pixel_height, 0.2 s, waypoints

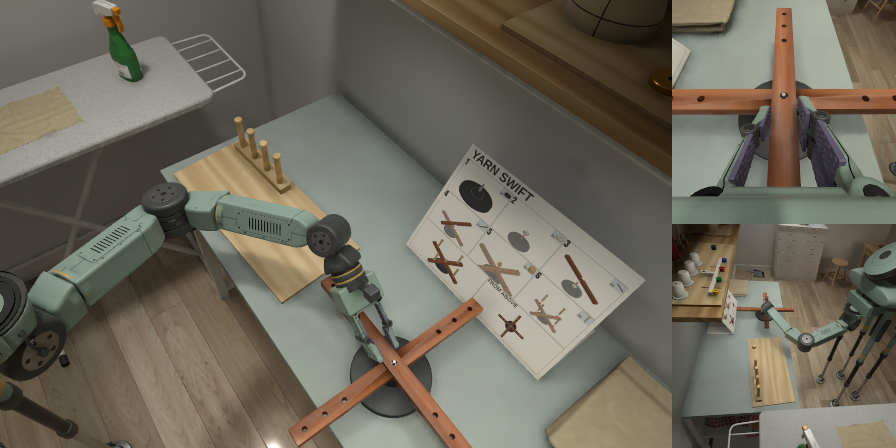R 95 897 377, 43 65 -63, -82 0 -57, 33. Base. Camera 983, 0 80 60, 100 0 0

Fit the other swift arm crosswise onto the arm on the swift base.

R381346080500500500467 B500500500
